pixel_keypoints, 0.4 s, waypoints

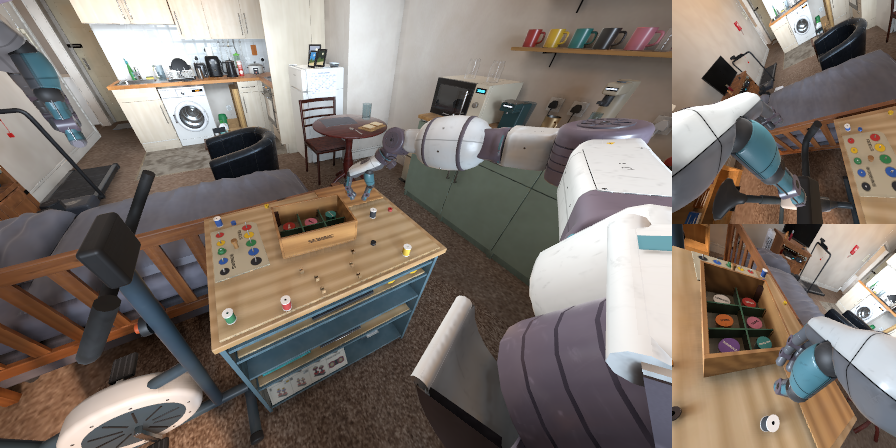R 91 -116 898, 0 76 64, -94 -22 26, 24, tips 21 36 154, 34 80 155, 9 80 155. L -491 -177 414, 0 76 65, 73 44 -52, 119, tips 22 14 152, 30 -130 154, 6 -130 154. Camera 622, 0 -77 -64

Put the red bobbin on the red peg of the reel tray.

R554423584553462578545460575t500500500i500500500m500500500 L175232500
